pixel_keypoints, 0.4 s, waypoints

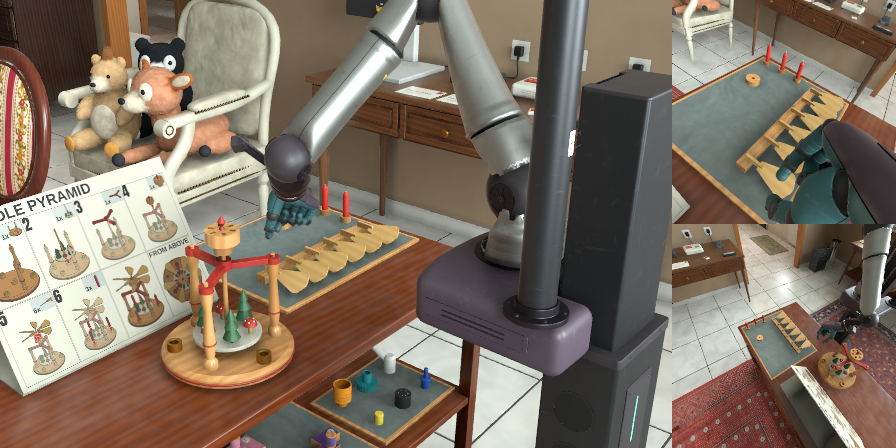R -113 9 1518, -35 78 51, 42 -36 83, 7, tips 15 31 123, 16 61 125, 6 44 74, -10 40 66, -22 39 60. Base. Camera 790, 1 -92 -40

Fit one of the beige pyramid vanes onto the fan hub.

R454473576435546578446538577t500499501i500502501m500500500r500500501l501500500 B500500500
